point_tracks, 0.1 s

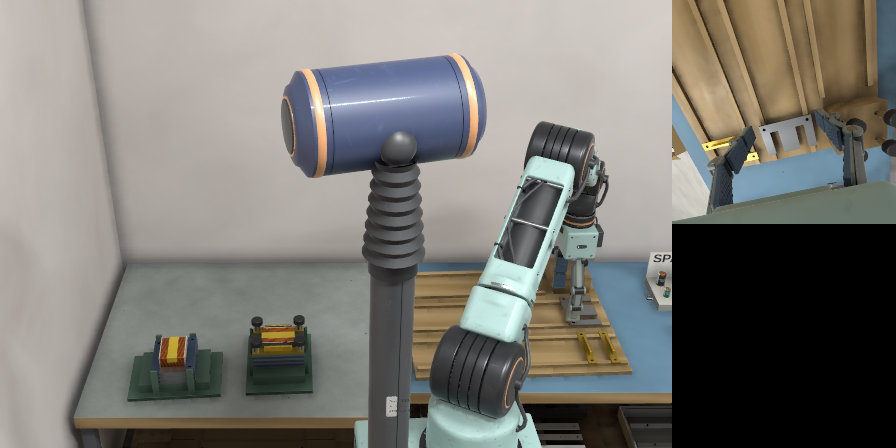R 464 149 1901, 1 86 51, -4 -51 86, 102. Base. Camera 1170, -1 -85 -52
0: (572.3, 246.6, 1.839)
1: (572.6, 314.9, 1.849)
2: (557.5, 279.7, 1.953)
base: (0.000, 0.000, 0.000)

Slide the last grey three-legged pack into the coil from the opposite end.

0: (571.5, 251.8, 1.846)
1: (571.9, 319.8, 1.855)
2: (556.8, 284.4, 1.960)
